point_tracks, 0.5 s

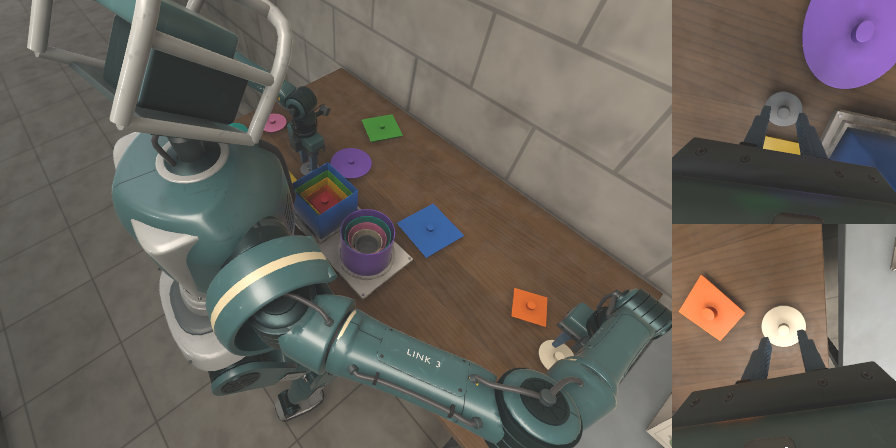R 467 254 725, 2 56 83, 63 64 -45, 37. L -79 -181 1065, 3 56 83, 62 64 -46, 37. Base. Camera 811, -2 -56 -83
0: (604.4, 331.2, 0.626)
1: (555.8, 339.0, 0.738)
2: (582.0, 361.8, 0.712)
10: (304.0, 129.6, 0.966)
11: (313.8, 166.8, 1.052)
12: (302.5, 156.0, 1.078)
base: (0.000, 0.000, 0.000)

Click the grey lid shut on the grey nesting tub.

0: (604.3, 330.9, 0.626)
1: (555.6, 338.7, 0.738)
2: (582.1, 361.7, 0.712)
10: (304.4, 133.0, 0.976)
11: (311.5, 167.1, 1.068)
12: (305.3, 161.1, 1.082)
